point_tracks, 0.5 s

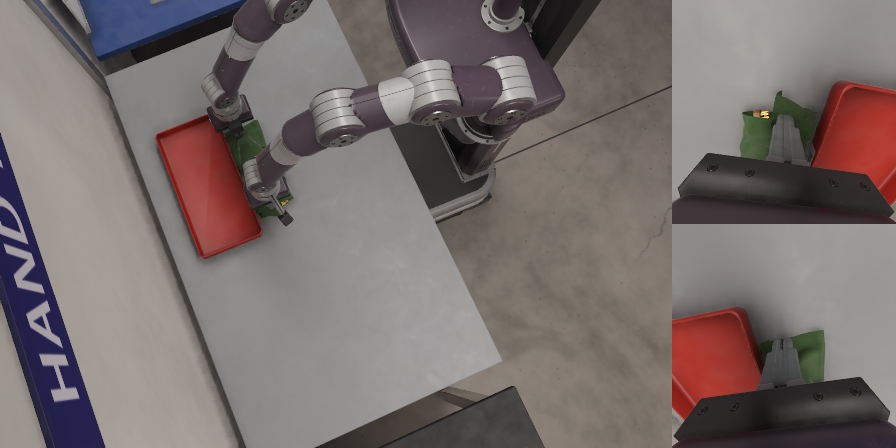R -247 -237 1530, 1 22 97, 92 -38 8, 2. L -159 -54 1498, 0 22 98, -92 37 -9, 0. Base. Camera 1462, -1 -22 -98
0: (227.5, 108.6, 1.413)
1: (231.8, 129.6, 1.529)
2: (240.1, 126.4, 1.531)
10: (264.8, 187.4, 1.381)
11: (266.4, 202.5, 1.497)
12: (274.0, 199.5, 1.499)
base: (0.000, 0.000, 0.000)

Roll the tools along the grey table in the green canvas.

0: (227.3, 108.8, 1.414)
1: (231.2, 130.0, 1.530)
2: (240.5, 126.4, 1.532)
10: (265.1, 187.8, 1.385)
11: (265.9, 203.2, 1.501)
12: (274.5, 199.8, 1.503)
